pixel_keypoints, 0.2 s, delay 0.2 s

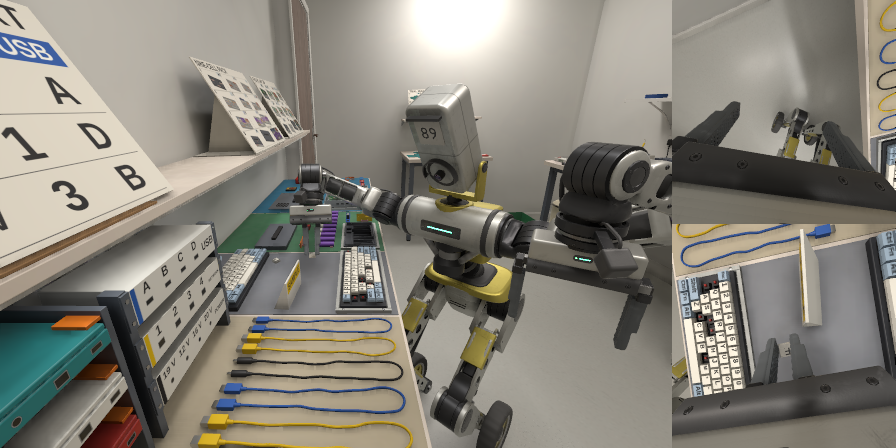R -64 72 833, 3 99 -11, -100 3 1, 17. L 314 134 429, 4 94 35, -82 -17 54, 110. Base. Camera 1239, -4 -94 -35

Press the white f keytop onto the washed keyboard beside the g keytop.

R487480454506541481498547458 L746525499 B500500500
